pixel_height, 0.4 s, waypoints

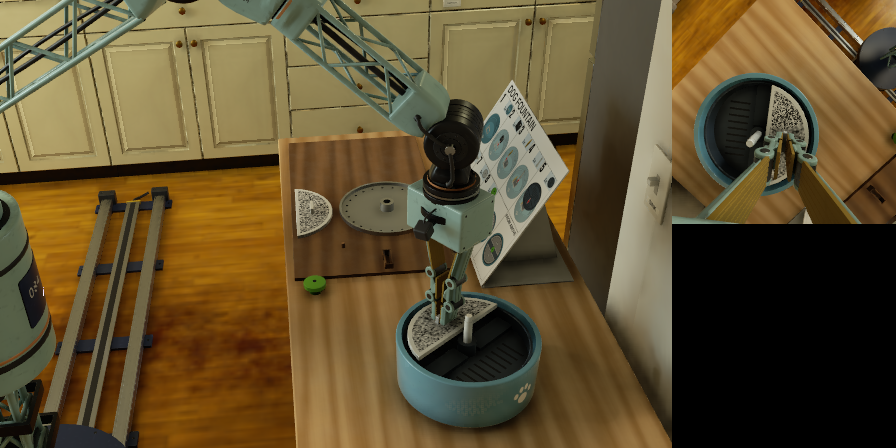R 156 944 1154, -1 100 0, -67 0 74, 7. Base. Camera 1079, -2 55 83, 100 3 0

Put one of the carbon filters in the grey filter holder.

R442316113500501499494 B500499500
